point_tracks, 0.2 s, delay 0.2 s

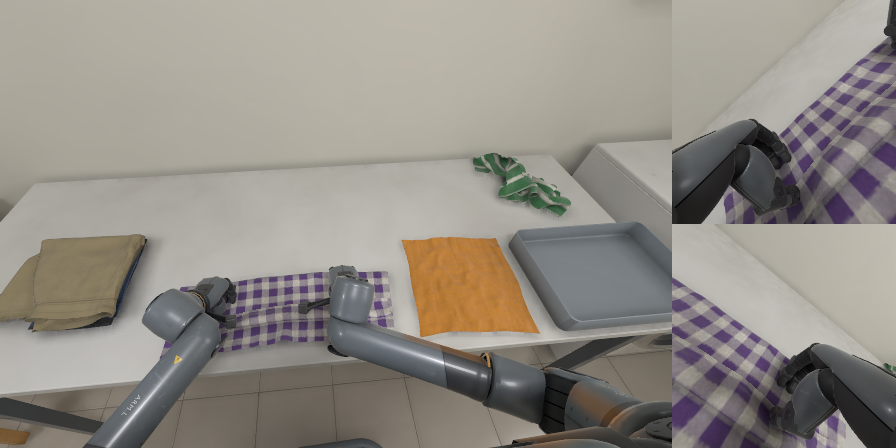R 5 182 734, -1 67 74, -5 -74 67, 29, tips 17 25 123, 26 70 124, 6 70 124, -15 69 121. L -267 205 713, -2 66 75, 3 75 -66, 32, tips 17 -22 124, 26 -70 125, 6 -71 125, -15 -71 121. Base. Head -7 49. Camera 1488, 0 -66 -75
0: (337.6, 269.2, 0.645)
1: (337.5, 304.6, 0.718)
2: (336.4, 287.0, 0.750)
3: (0.017, 0.025, 0.123)
4: (0.026, 0.070, 0.124)
5: (0.006, 0.070, 0.124)
6: (-0.015, 0.069, 0.121)
10: (210.6, 281.9, 0.623)
11: (223.1, 317.3, 0.696)
12: (227.8, 297.2, 0.730)
13: (0.017, -0.022, 0.124)
14: (0.026, -0.070, 0.125)
15: (0.006, -0.071, 0.125)
16: (-0.015, -0.071, 0.121)
base: (0.000, 0.000, 0.000)
head: (-0.119, 0.849)

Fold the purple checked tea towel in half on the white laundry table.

0: (337.7, 272.2, 0.644)
1: (338.3, 312.6, 0.708)
2: (336.5, 284.9, 0.759)
3: (0.016, 0.008, 0.123)
4: (0.027, 0.082, 0.124)
5: (0.006, 0.082, 0.124)
6: (-0.015, 0.077, 0.121)
10: (210.4, 285.4, 0.622)
11: (221.9, 324.7, 0.688)
12: (228.5, 296.7, 0.735)
13: (0.017, -0.009, 0.123)
14: (0.027, -0.080, 0.124)
15: (0.006, -0.077, 0.124)
16: (-0.015, -0.076, 0.121)
